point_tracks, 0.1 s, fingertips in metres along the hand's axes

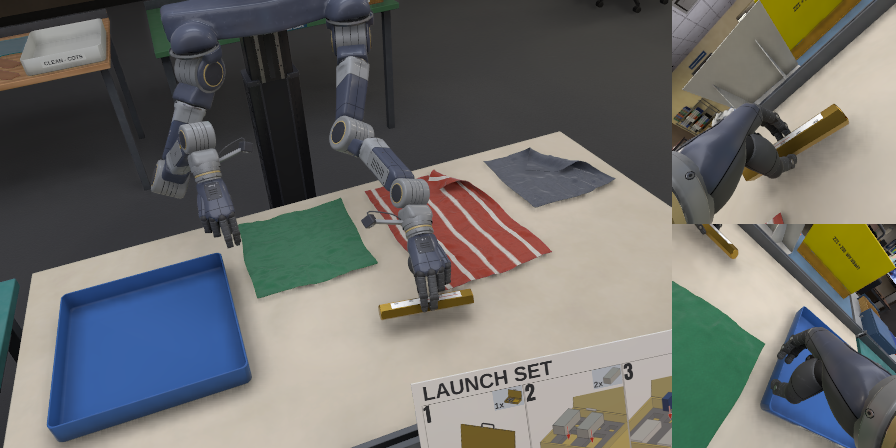R -244 26 1311, 10 79 61, 31 56 -77, 34, tips 15 23 124, 24 71 125, 6 72 125, -10 40 66, -21 39 59. L 189 163 1187, 15 94 30, -11 -28 95, 26, tips 15 -25 124, 23 -66 125, 6 -66 125, -10 -40 60, -21 -40 54. Base. Camera 916, -10 -79 -60
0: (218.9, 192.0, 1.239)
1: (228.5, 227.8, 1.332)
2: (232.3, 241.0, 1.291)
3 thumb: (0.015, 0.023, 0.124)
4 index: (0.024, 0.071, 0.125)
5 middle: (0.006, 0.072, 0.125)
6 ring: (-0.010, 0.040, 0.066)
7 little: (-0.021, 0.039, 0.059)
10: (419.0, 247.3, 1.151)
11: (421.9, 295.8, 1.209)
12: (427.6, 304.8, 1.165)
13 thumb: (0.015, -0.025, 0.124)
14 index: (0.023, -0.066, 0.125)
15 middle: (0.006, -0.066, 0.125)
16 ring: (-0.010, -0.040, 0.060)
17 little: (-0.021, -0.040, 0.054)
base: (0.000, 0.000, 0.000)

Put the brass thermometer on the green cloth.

0: (218.7, 191.8, 1.239)
1: (228.4, 227.6, 1.333)
2: (232.2, 240.9, 1.291)
3 thumb: (0.015, 0.022, 0.124)
4 index: (0.024, 0.072, 0.125)
10: (418.9, 232.8, 1.128)
11: (422.9, 284.4, 1.178)
12: (426.9, 290.4, 1.148)
13 thumb: (0.017, -0.044, 0.119)
14 index: (0.023, -0.056, 0.122)
15 middle: (0.006, -0.056, 0.121)
16 ring: (-0.010, -0.041, 0.058)
17 little: (-0.021, -0.041, 0.053)
